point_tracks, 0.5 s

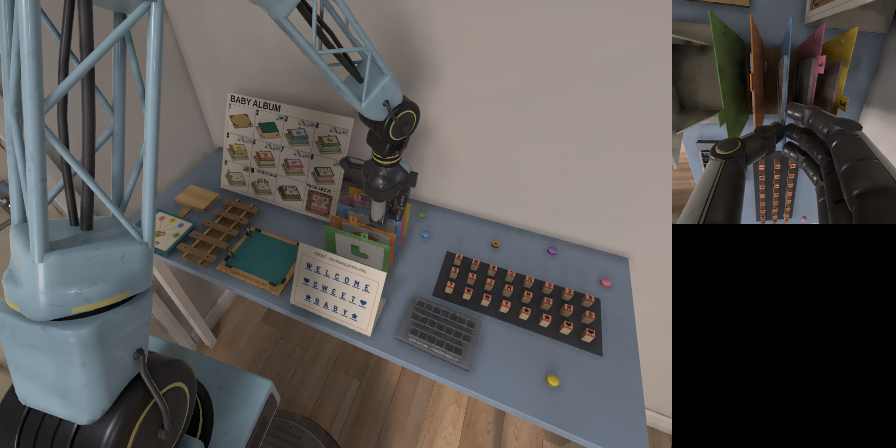R 116 -23 821, 9 61 79, 42 -74 53, 0, tips 0 -9 175, 30 10 177, 0 10 177, -30 9 177. Base. Camera 1540, -4 -68 -73
0: (385.0, 177.2, 0.727)
1: (382.1, 216.3, 0.816)
2: (385.0, 210.2, 0.826)
3: (0.000, -0.009, 0.175)
4: (0.030, 0.010, 0.177)
5: (0.000, 0.010, 0.177)
6: (-0.030, 0.009, 0.177)
base: (0.000, 0.000, 0.000)

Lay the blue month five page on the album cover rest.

0: (366.0, 161.6, 0.682)
1: (370.0, 195.9, 0.785)
2: (373.1, 188.6, 0.791)
3: (0.000, -0.003, 0.172)
4: (0.030, 0.005, 0.175)
5: (0.000, 0.005, 0.176)
6: (-0.030, 0.005, 0.176)
